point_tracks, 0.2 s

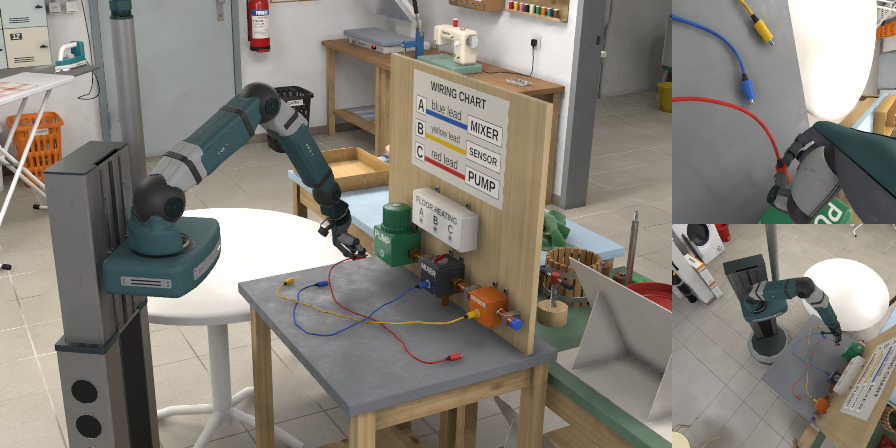R 72 94 2451, 71 69 12, -36 21 91, 3, tips 18 34 106, 19 59 108, 6 45 62. Base. Camera 1857, -1 -93 -36
0: (330.3, 227.0, 2.436)
1: (362.9, 256.4, 2.440)
2: (359.6, 257.9, 2.461)
3: (0.018, 0.034, 0.106)
4: (0.019, 0.059, 0.108)
5: (0.006, 0.045, 0.062)
base: (0.000, 0.000, 0.000)

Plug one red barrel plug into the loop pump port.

0: (335.6, 227.3, 2.440)
1: (368.0, 256.6, 2.446)
2: (365.2, 257.8, 2.464)
3: (0.019, 0.040, 0.104)
4: (0.020, 0.050, 0.103)
